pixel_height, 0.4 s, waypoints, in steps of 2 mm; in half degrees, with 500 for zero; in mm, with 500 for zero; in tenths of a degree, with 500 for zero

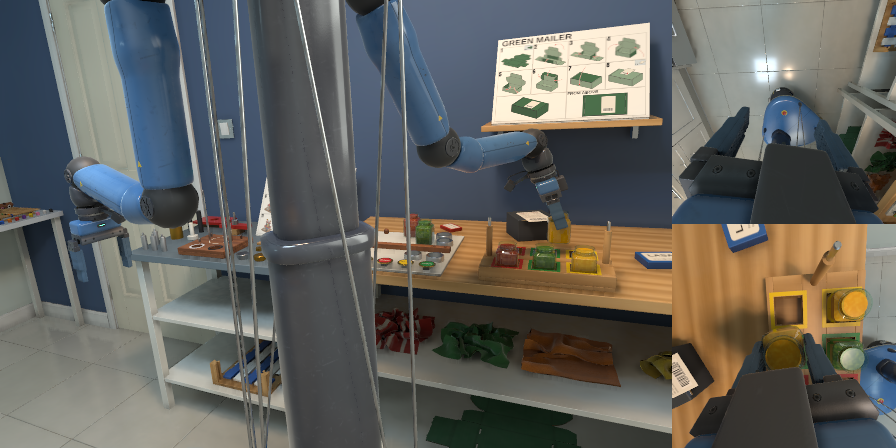R 572 355 1198, 33 94 -10, -30 0 -95, 55. L -562 339 1014, 0 100 0, 61 0 79, 94. Base. Camera 1284, -2 26 97, 100 7 0

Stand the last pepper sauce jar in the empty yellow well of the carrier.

R581226459500514500495 L104268473 B500500500
